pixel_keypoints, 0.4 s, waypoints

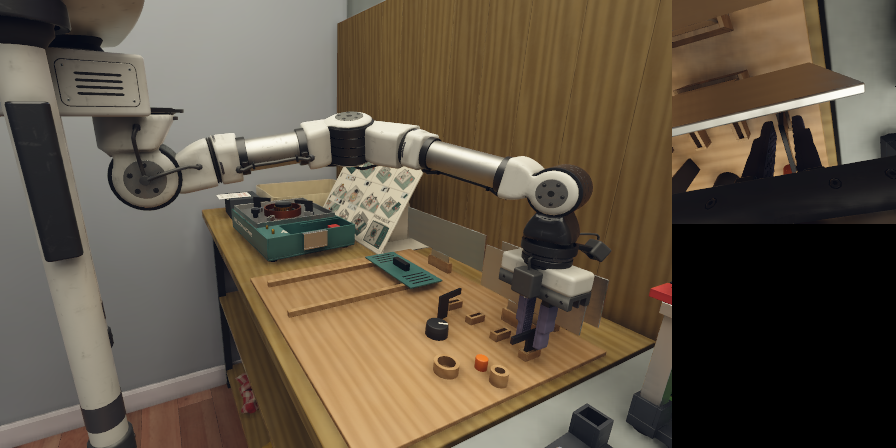R 298 169 553, -1 96 28, 43 26 -87, 19. Base. Camera 1217, 1 -96 -29

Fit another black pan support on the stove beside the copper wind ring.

R707554500688659486699669515 B500500500
